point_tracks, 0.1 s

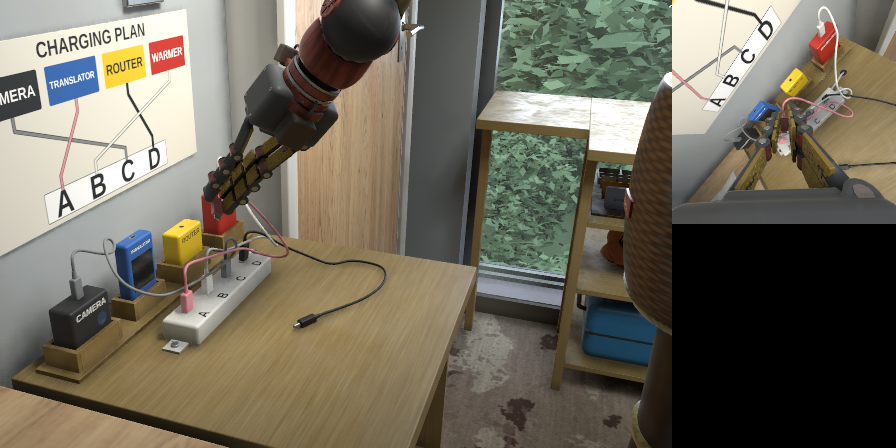R -142 -43 852, -60 61 52, 76 25 60, 12. Base. Camera 457, 1 -92 -39
0: (275.6, 123.6, 0.790)
1: (211.1, 185.2, 0.842)
2: (233.0, 192.3, 0.862)
base: (0.000, 0.000, 0.000)

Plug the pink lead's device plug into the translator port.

0: (265.2, 128.6, 0.785)
1: (194.9, 183.3, 0.835)
2: (207.6, 186.0, 0.851)
